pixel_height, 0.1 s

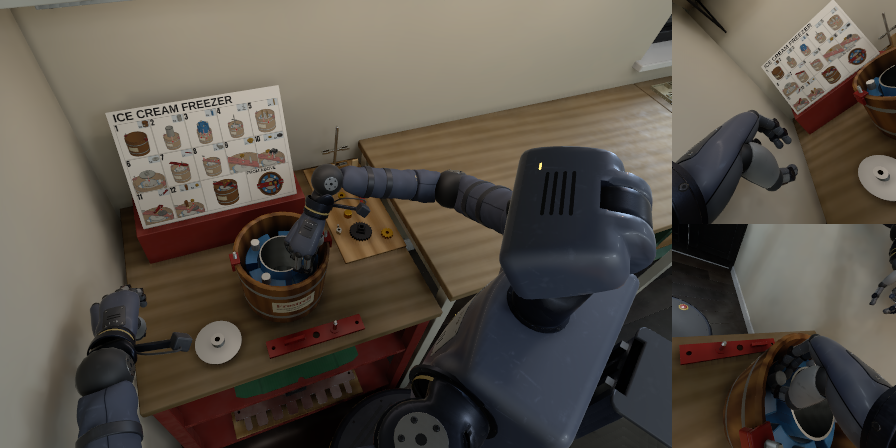R -14 899 586, -4 100 -1, -42 -2 -90, 14, tips 16 30 125, 24 61 126, 6 58 125, -10 43 56, -22 42 51. L -322 767 371, -11 94 32, 31 34 -89, 32, tips 14 -24 124, 24 -70 125, 6 -71 125, -10 -40 66, -21 -39 60. Base. Camera 1063, 5 78 62, 100 -6 0

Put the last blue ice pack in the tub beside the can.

R307264162500500500503t500499500i500503500m500503500r500500500l500500500 L139315296500500500499t500500500i500499500m500500500r500500500l499500499 B500500500
